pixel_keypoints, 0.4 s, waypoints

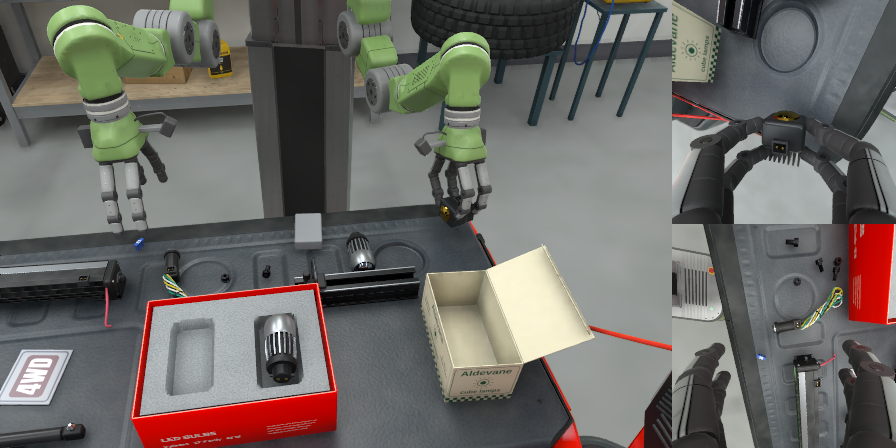R -313 -38 867, 9 80 59, 5 59 -81, 126, tips 18 -74 147, 18 74 147, -18 74 147, -18 -74 147. L 222 -35 985, 4 91 41, -40 -36 84, 43, tips 18 29 146, 18 -29 146, -18 -25 146, -18 25 146. Camera 686, 1 -76 -65

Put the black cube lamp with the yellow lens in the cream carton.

R282364500 L642397315626501324640520326t500465485i500548475m500545475r500455474
